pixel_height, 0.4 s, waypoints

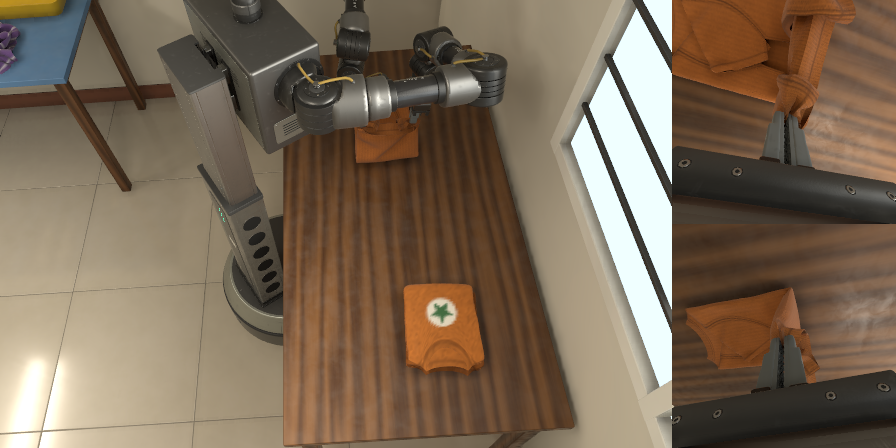R 180 1246 1155, -9 99 4, 9 5 -99, 4. L 25 1247 1145, 14 99 -4, 8 -5 -100, 3. Base. Camera 1427, -4 85 53, 100 4 0

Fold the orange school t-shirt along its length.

R415124180500508500498 L363126180500507500498 B500500530
